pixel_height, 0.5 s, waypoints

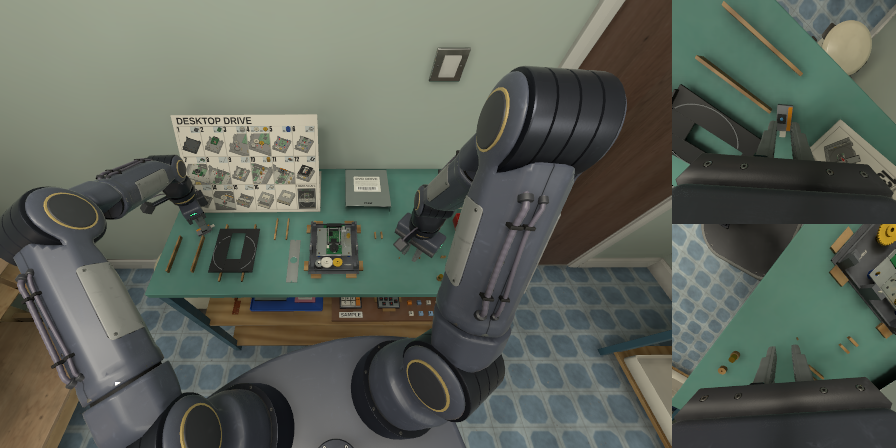R 207 661 370, 0 100 1, -74 -1 68, 21. L -411 684 488, 0 100 0, -57 0 82, 19. Base. Head -15 54. Camera 723, 0 81 58, 100 0 0

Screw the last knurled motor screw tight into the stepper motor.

R441265063500420499500 L201222040 B500500500
